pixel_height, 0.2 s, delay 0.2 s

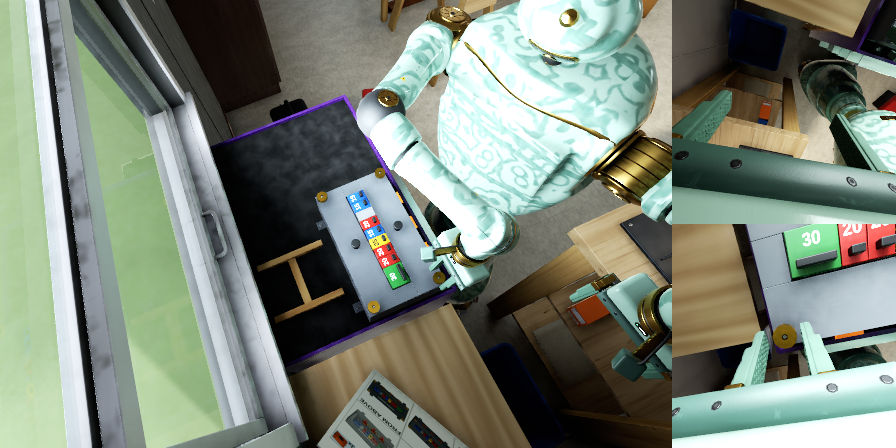R 167 799 219, -24 97 -10, -39 0 92, 36. L 364 604 75, 1 100 1, -44 0 90, 110. Base. Camera 907, -7 91 40, 100 8 0

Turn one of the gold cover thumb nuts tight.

R432253140503434496507 L561324275499454499460 B500500500
